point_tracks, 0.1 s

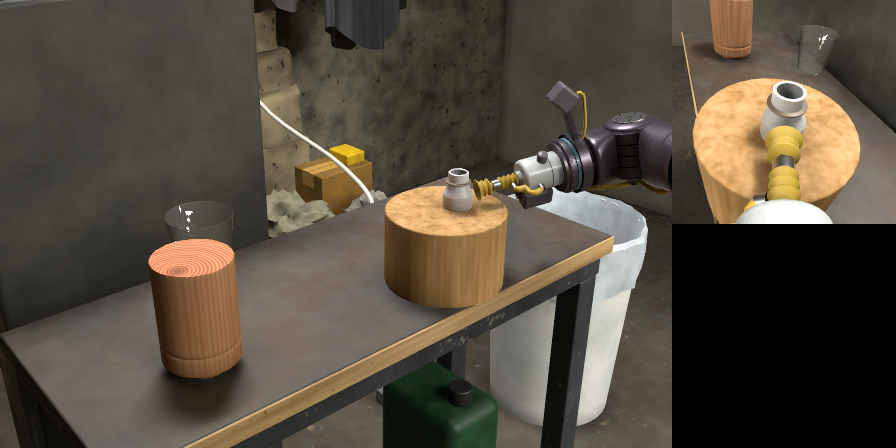R 161 -39 911, -96 27 -11, -27 -71 65, 40. Camera 463, -2 -91 -42
0: (573.1, 161.7, 0.924)
1: (486.4, 207.4, 0.892)
2: (466.1, 171.6, 0.931)

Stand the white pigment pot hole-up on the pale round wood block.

0: (597.9, 146.9, 0.924)
1: (512.1, 192.2, 0.892)
2: (490.6, 157.0, 0.931)
